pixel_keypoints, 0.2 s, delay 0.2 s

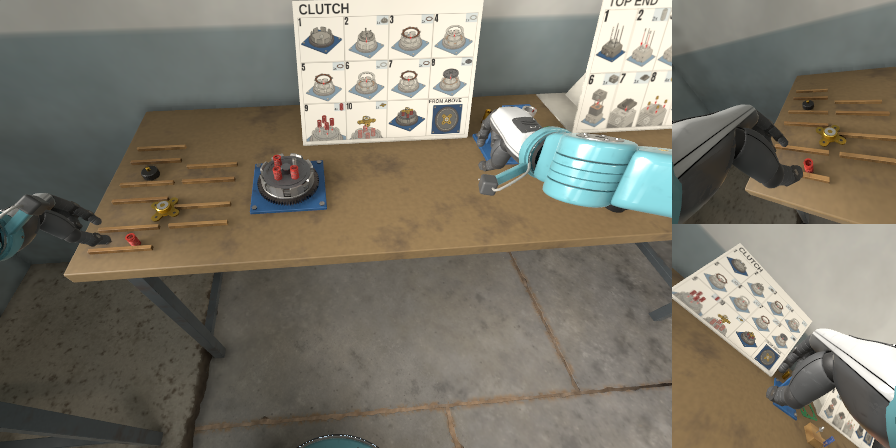R 261 -126 552, 2 18 98, -1 -98 18, 15, tips 15 26 124, 15 68 125, 6 43 74. L -409 9 535, 36 30 88, 65 60 -47, 22, tips 15 -21 124, 15 -72 125, 6 -43 74. Base. Camera 1301, 0 -61 -79

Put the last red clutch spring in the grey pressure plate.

R684339500646404501644380499t500500500i500500500m500500499 L198479556283524545275501547t500500500i500500501m500500500 B500500500
